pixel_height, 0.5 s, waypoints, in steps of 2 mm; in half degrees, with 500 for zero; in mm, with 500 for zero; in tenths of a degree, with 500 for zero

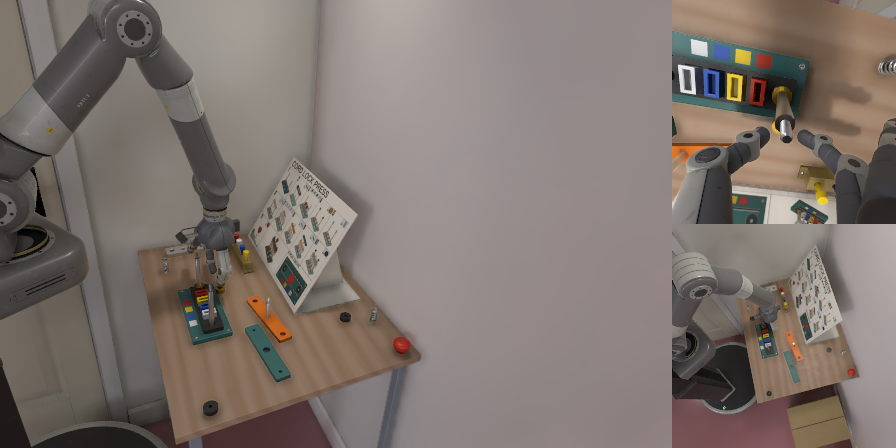R -269 700 1007, -2 100 3, -57 -3 82, 36, tips 0 -31 176, 30 125 157, 0 29 178, -30 124 157. Base. Camera 1543, 4 46 89, 100 -9 0

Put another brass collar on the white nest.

R218273419500516499499t500501500i500499500m500500500r500500500 B500500500
